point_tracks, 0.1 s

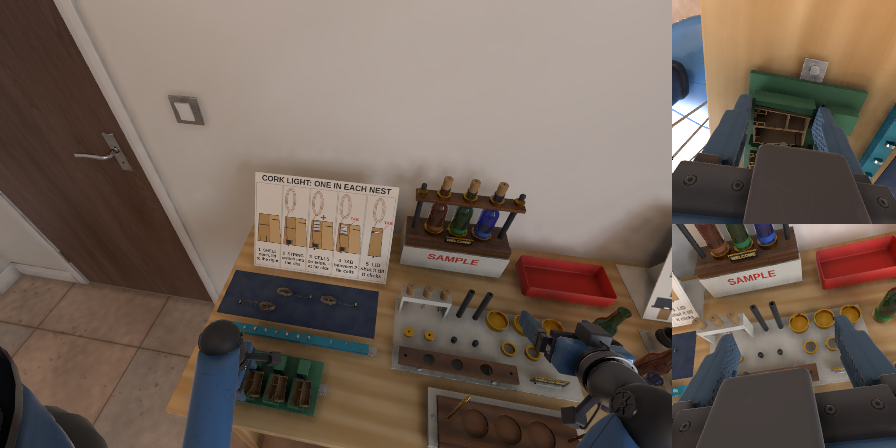R 399 184 600, 15 -19 97, 98 13 -12, 94. L -216 370 783, 0 68 73, 18 -72 67, 62. Base. Camera 866, 0 -68 -73
0: (595.4, 364.4, 0.483)
1: (521.6, 318.8, 0.607)
2: (588.5, 329.5, 0.593)
10: (232.5, 360.0, 0.695)
11: (249.9, 361.8, 0.811)
12: (237.5, 397.5, 0.756)
base: (0.000, 0.000, 0.000)

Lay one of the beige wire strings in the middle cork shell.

0: (595.7, 364.5, 0.483)
1: (521.8, 318.8, 0.606)
2: (588.7, 329.5, 0.592)
10: (231.9, 357.9, 0.690)
11: (250.0, 358.6, 0.807)
12: (236.4, 397.5, 0.748)
